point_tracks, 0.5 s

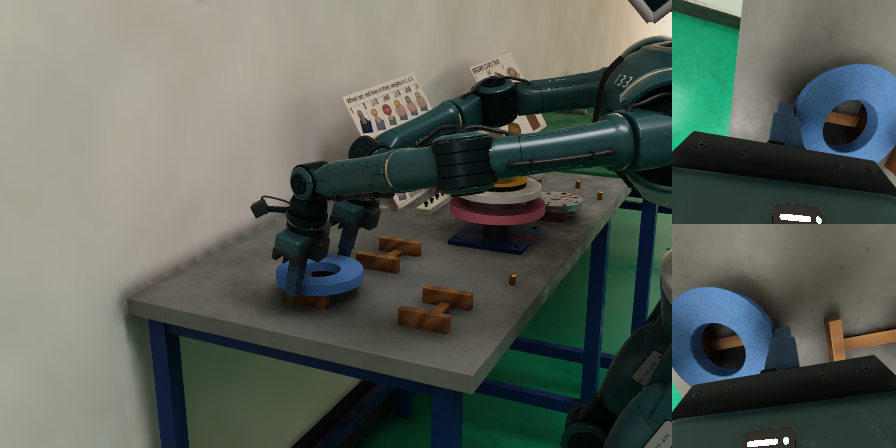R 15 61 1651, -22 89 40, 49 -25 83, 0. L -75 112 1501, -18 88 44, 48 -31 82, 0. Base. Camera 620, -3 -95 -31
0: (357.3, 198.5, 1.603)
1: (340.2, 256.2, 1.643)
2: (345.2, 253.3, 1.660)
10: (303.6, 227.3, 1.448)
11: (295.1, 285.3, 1.509)
12: (289.1, 289.6, 1.493)
base: (0.000, 0.000, 0.000)

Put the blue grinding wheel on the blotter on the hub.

0: (354.5, 200.0, 1.593)
1: (337.3, 258.0, 1.633)
2: (342.4, 255.1, 1.649)
10: (307.4, 224.8, 1.458)
11: (299.0, 282.4, 1.520)
12: (292.7, 286.9, 1.502)
base: (0.000, 0.000, -0.001)
